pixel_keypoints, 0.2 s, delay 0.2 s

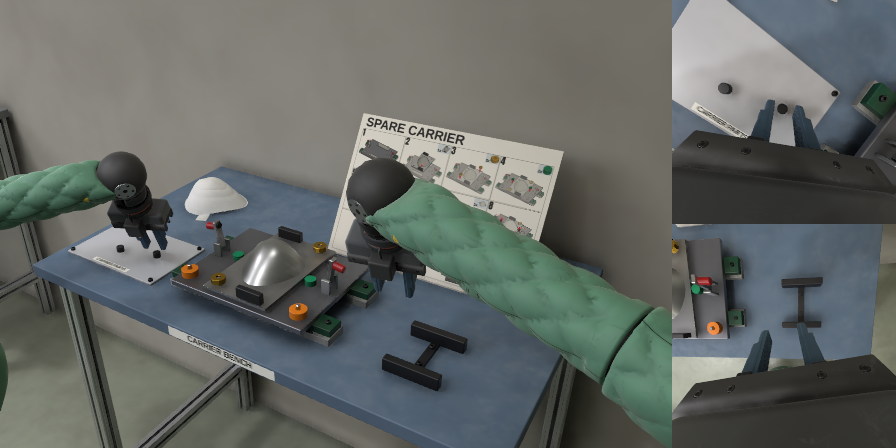R 88 91 985, 15 63 76, 94 16 -31, 37. L -377 38 1368, 7 61 79, 99 6 -13, 27. Base. Camera 726, -1 -88 -48

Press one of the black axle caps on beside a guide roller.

R550516500 L302484506 B500500500
